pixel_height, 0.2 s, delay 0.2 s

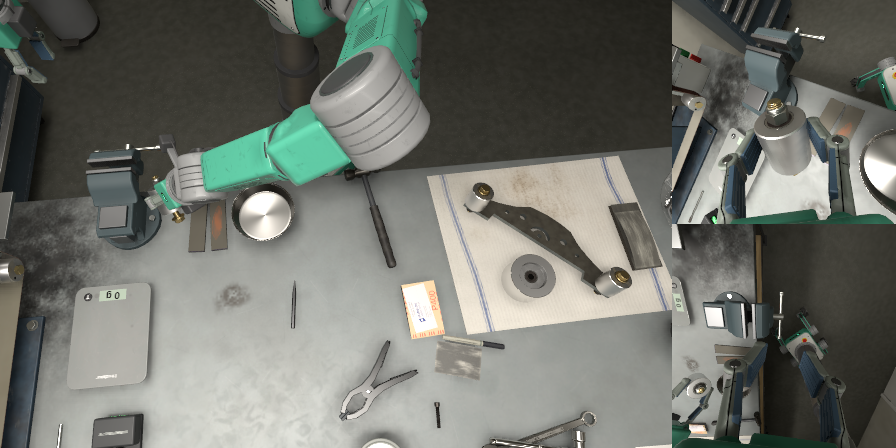R -541 658 547, -1 100 2, 7 -1 100, 40. L -339 799 352, -59 78 21, 67 32 67, 50. Base. Camera 1010, 0 94 34, 100 0 0

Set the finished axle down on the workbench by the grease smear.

R040064353 L186210199480519480490 B500500500
